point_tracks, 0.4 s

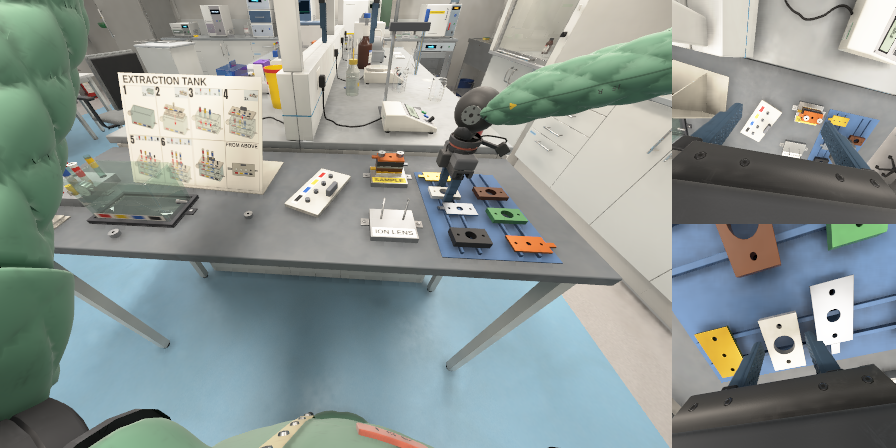R 304 -95 626, 0 72 69, -9 69 -72, 58. L 31 -479 574, 0 72 69, 100 5 -5, 110. Base. Camera 390, 0 -72 -69
0: (460.4, 148.3, 0.542)
1: (440.4, 181.4, 0.654)
2: (447.6, 197.6, 0.598)
10: (349.1, -35.2, 0.491)
11: (372.6, 36.1, 0.571)
12: (321.9, 35.9, 0.577)
base: (0.000, 0.000, 0.000)

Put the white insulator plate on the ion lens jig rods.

0: (460.8, 147.5, 0.541)
1: (441.6, 182.9, 0.644)
2: (446.8, 194.5, 0.604)
10: (349.2, -35.2, 0.491)
11: (372.7, 36.1, 0.570)
12: (321.9, 35.8, 0.577)
